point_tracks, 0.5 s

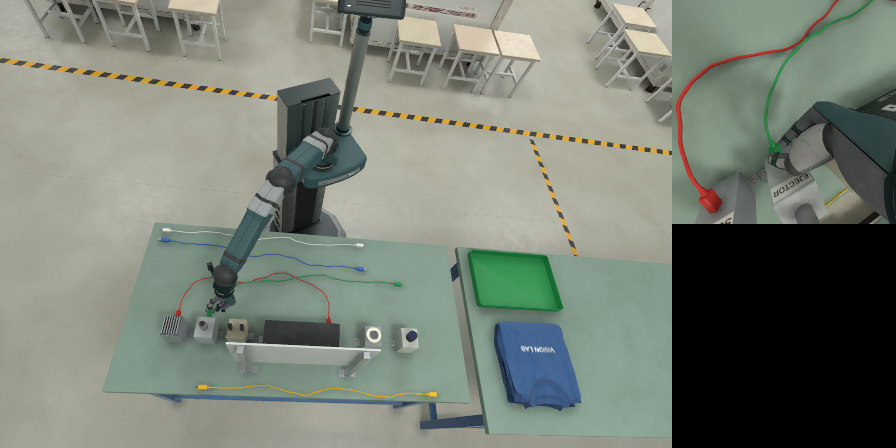R -456 317 1342, -74 62 28, 55 30 78, 3, tips 17 33 124, 16 58 126, 7 45 63. Base. Camera 2248, 14 -50 -85
0: (232.6, 290.6, 1.308)
1: (208.6, 308.7, 1.333)
2: (213.7, 309.4, 1.351)
3: (0.017, 0.033, 0.124)
4: (0.016, 0.058, 0.126)
5: (0.007, 0.045, 0.063)
base: (0.000, 0.000, 0.000)

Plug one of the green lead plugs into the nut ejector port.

0: (232.4, 292.7, 1.304)
1: (208.7, 310.9, 1.329)
2: (213.2, 311.6, 1.345)
3: (0.017, 0.048, 0.119)
4: (0.019, 0.041, 0.119)
